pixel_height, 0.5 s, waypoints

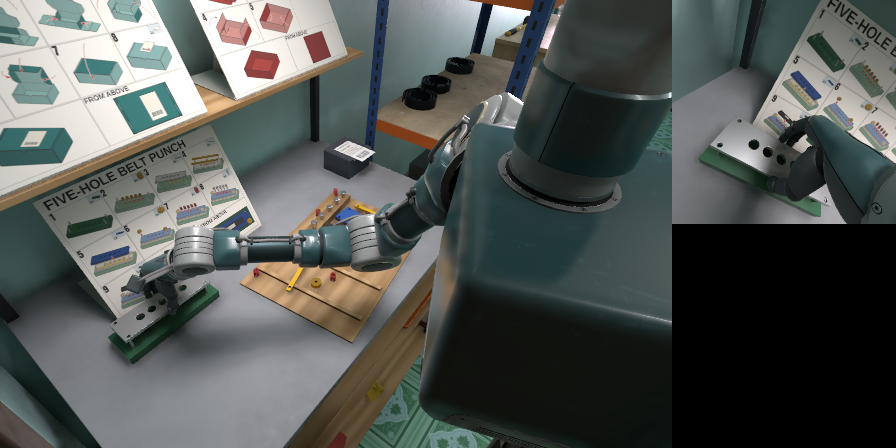R -346 670 512, -13 99 -10, -78 -5 62, 52, tips 15 14 124, 24 80 126, 7 81 126, -10 43 56, -22 42 51. Base. Camera 736, 2 66 75, 100 -3 0

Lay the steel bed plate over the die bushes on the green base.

R162301060500500500485t505534491i499483497m499482495r500500499l501499501 B500500500
